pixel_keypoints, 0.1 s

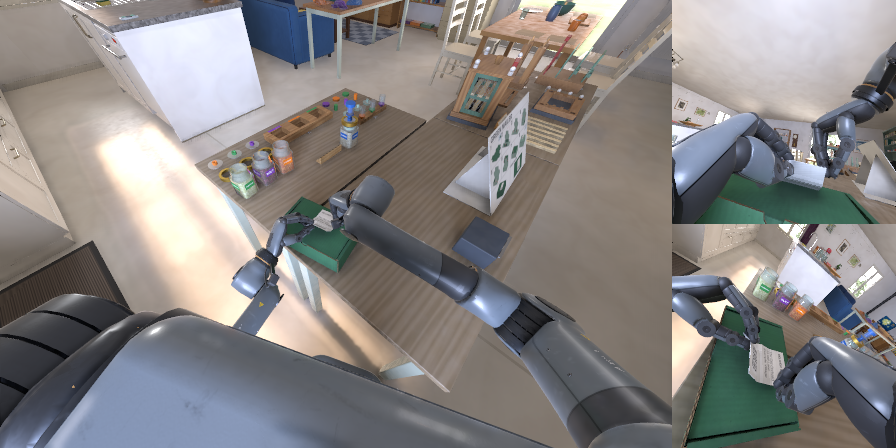R 13 -8 671, 0 59 80, -48 -70 52, 0, tips 15 42 122, 24 52 125, 6 52 125, -13 51 121. L -80 3 664, 83 -22 50, 19 97 12, 0, tips 17 -41 123, 24 -55 125, 6 -53 124, -13 -48 120. Base. Head 18 54. Camera 1483, 0 -59 -81

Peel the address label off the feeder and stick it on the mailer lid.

R504452500505498500502491500t501502499i500498499m500499499r500500500 L433519511473509510472499510t501494498i500504499m500503499r500500500 B500500500
